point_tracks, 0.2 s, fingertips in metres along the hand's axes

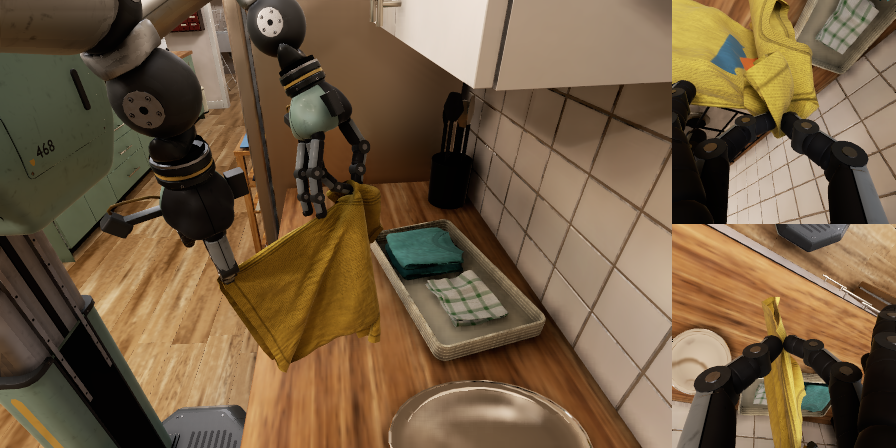R -149 58 477, 5 75 66, -55 -53 65, 0, tips 0 -10 145, 23 84 143, 0 7 147, -23 78 145. L 25 -66 548, 44 83 34, 76 -55 36, 0, tips 0 5 144, 23 -78 145, 0 -12 145, -23 -78 145. Base. Camera 1524, -4 -83 -55
0: (194.7, 194.1, 0.398)
1: (225.2, 271.5, 0.470)
2: (219.9, 262.3, 0.483)
3 thumb: (0.000, -0.010, 0.145)
4 index: (0.023, 0.084, 0.143)
5 middle: (0.000, 0.007, 0.147)
6 ring: (-0.023, 0.078, 0.145)
10: (315.5, 105.8, 0.508)
11: (356.5, 176.6, 0.551)
12: (346.8, 183.2, 0.544)
13 thumb: (0.000, 0.005, 0.144)
14 index: (0.023, -0.078, 0.145)
15 middle: (0.000, -0.012, 0.145)
16 ring: (-0.023, -0.078, 0.145)
base: (0.000, 0.000, 0.000)

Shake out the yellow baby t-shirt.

3 thumb: (0.000, 0.007, 0.137)
4 index: (0.023, 0.088, 0.140)
5 middle: (0.000, -0.019, 0.133)
6 ring: (-0.023, 0.077, 0.145)
10: (315.5, 105.8, 0.507)
11: (356.5, 176.6, 0.551)
12: (346.8, 183.2, 0.544)
13 thumb: (0.000, -0.009, 0.136)
15 middle: (0.000, 0.011, 0.135)
